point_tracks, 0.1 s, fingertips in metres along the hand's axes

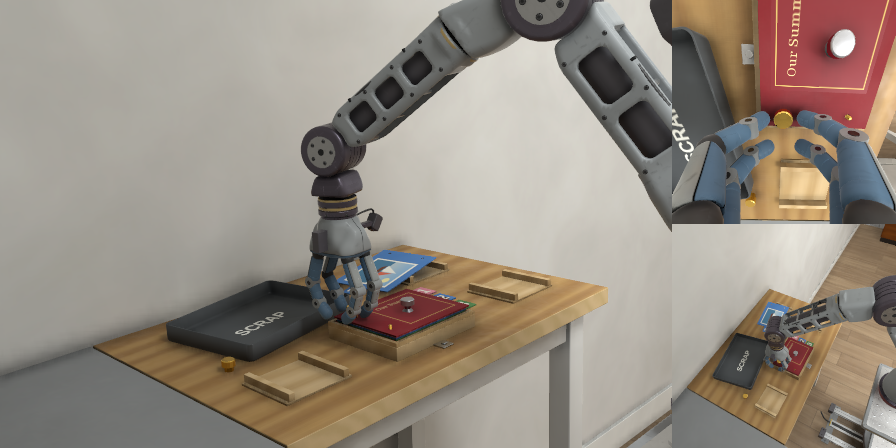R 14 131 1286, 7 97 23, 73 11 -68, 30, tips 19 -23 146, 18 23 147, -18 20 146, -18 -20 146. Base. Camera 492, -6 -97 -24
0: (338.7, 232.9, 1.258)
1: (332.2, 305.1, 1.303)
2: (355.7, 310.9, 1.270)
3 thumb: (0.019, -0.023, 0.146)
4 index: (0.018, 0.023, 0.147)
5 middle: (-0.018, 0.020, 0.146)
6 ring: (-0.018, -0.020, 0.146)
base: (0.000, 0.000, 0.000)

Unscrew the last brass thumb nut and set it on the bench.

0: (336.7, 232.2, 1.264)
1: (335.0, 302.3, 1.314)
2: (347.8, 311.4, 1.270)
3 thumb: (0.019, -0.023, 0.147)
5 middle: (-0.018, 0.022, 0.146)
6 ring: (-0.018, -0.022, 0.146)
